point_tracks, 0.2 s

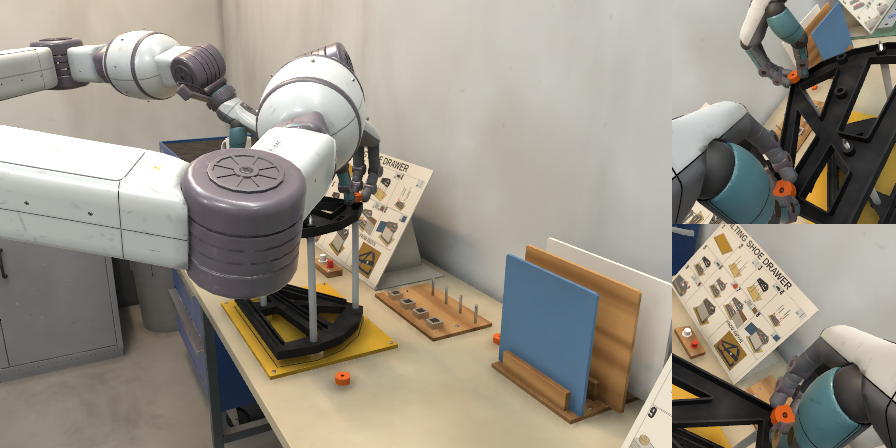R 35 -59 1105, 1 96 29, 60 -24 77, 13, tips 20 41 152, 34 75 154, 8 75 154. L -159 -89 1209, 0 95 30, -100 -3 9, 13, tips 23 -43 152, 33 -76 154, 8 -76 153. Base. Camera 547, -1 -95 -30
0: (353.9, 127.4, 1.070)
1: (348.6, 193.5, 1.092)
2: (358.8, 189.9, 1.118)
3: (0.020, 0.041, 0.152)
4: (0.034, 0.075, 0.154)
5: (0.008, 0.075, 0.154)
10: (254.7, 121.0, 1.173)
11: (249.4, 179.7, 1.211)
12: (265.2, 180.0, 1.208)
13: (0.023, -0.043, 0.152)
14: (0.033, -0.076, 0.154)
15: (0.008, -0.076, 0.153)
base: (0.000, 0.000, 0.000)

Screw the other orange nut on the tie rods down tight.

0: (353.4, 126.8, 1.071)
1: (349.4, 191.8, 1.101)
2: (358.0, 190.2, 1.111)
3: (0.025, 0.058, 0.147)
4: (0.032, 0.066, 0.152)
5: (0.008, 0.068, 0.151)
10: (255.3, 119.9, 1.175)
11: (254.1, 178.4, 1.214)
12: (262.5, 179.2, 1.206)
13: (0.023, -0.068, 0.142)
14: (0.031, -0.062, 0.149)
15: (0.008, -0.065, 0.149)
